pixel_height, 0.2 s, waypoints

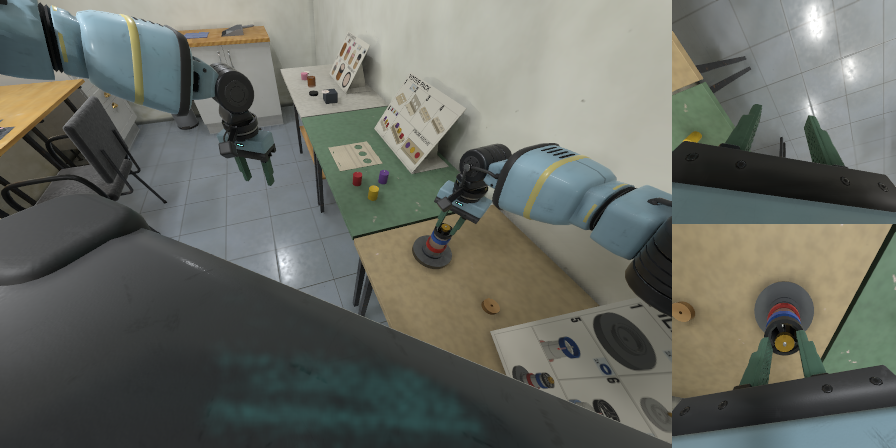R 311 489 401, 0 100 0, -73 0 69, 32. L -198 369 464, 0 100 0, -96 0 28, 55. Camera 629, 0 77 64, 100 0 0

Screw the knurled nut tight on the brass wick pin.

R446225140500464500500 L258177260
